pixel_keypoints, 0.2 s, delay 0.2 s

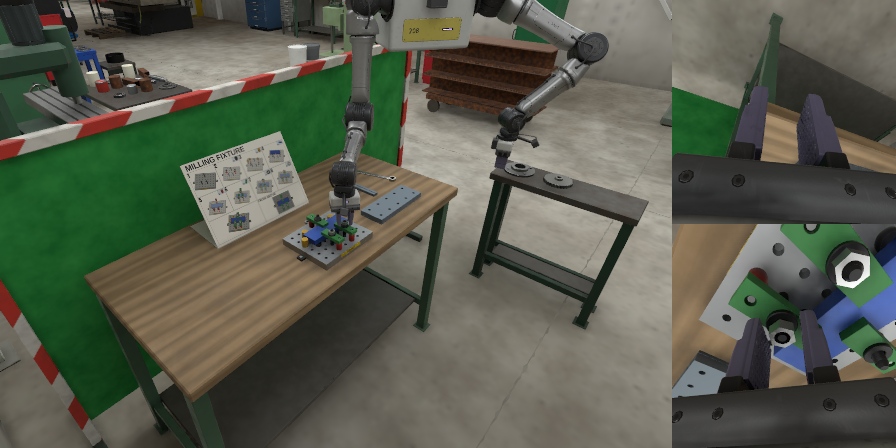R 28 -14 1366, 1 83 56, -99 9 -13, 28. L 639 -236 1566, 1 82 57, -45 51 -73, 28. Base. Camera 1739, -1 -82 -57

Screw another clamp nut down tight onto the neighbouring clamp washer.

R507446500514491501500493499 L670364500 B500500500
